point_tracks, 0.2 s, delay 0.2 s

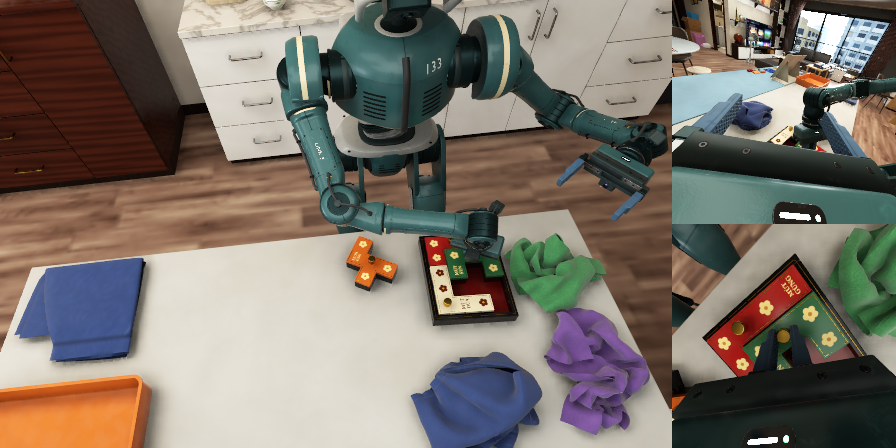R 346 69 1095, 20 29 94, 91 29 -29, 18. L 509 -56 869, -77 58 -27, -63 -60 50, 110. Base. Camera 1785, -6 -58 -81
0: (476.7, 238.1, 0.983)
1: (464.2, 248.0, 1.101)
2: (479.2, 252.6, 1.090)
10: (623.8, 162.6, 0.901)
11: (559.8, 177.4, 0.901)
12: (619.4, 214.3, 0.836)
base: (0.000, 0.000, 0.000)

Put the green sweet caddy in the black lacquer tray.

0: (476.3, 239.2, 0.988)
1: (465.7, 249.6, 1.104)
2: (477.1, 253.1, 1.096)
10: (623.8, 162.6, 0.901)
11: (559.8, 177.3, 0.901)
12: (619.4, 214.2, 0.836)
